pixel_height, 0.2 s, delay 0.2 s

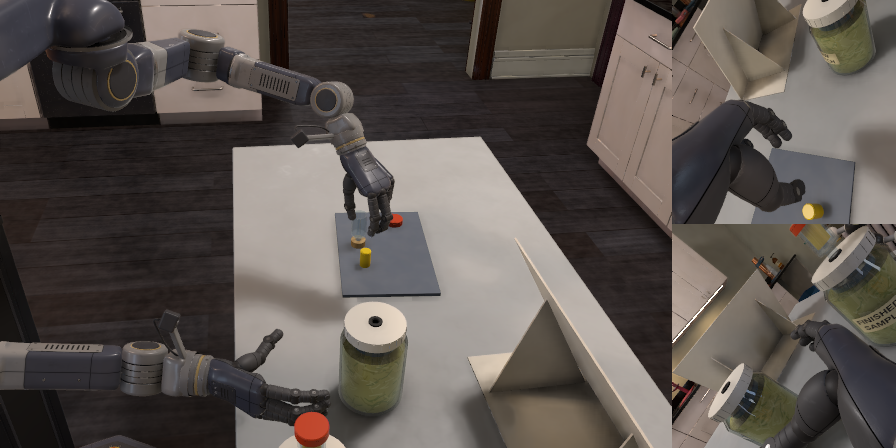R -34 719 678, 86 4 51, 51 0 -86, 96, tips 15 -26 115, 21 120 115, 4 121 116, -13 120 113, -28 114 95. L 67 692 1021, 0 100 0, -66 0 76, 48, tips 15 -16 124, 24 -78 126, 6 -78 125, -10 -40 66, -22 -39 59. Base. Camera 856, 1 57 82, 100 -2 0

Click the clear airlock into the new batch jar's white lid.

R302362137t500500500i500500500m500500500r500500500l500502497 L360208137500464500501t500500500i500500499m500500500r500500500l500500500 B500500500
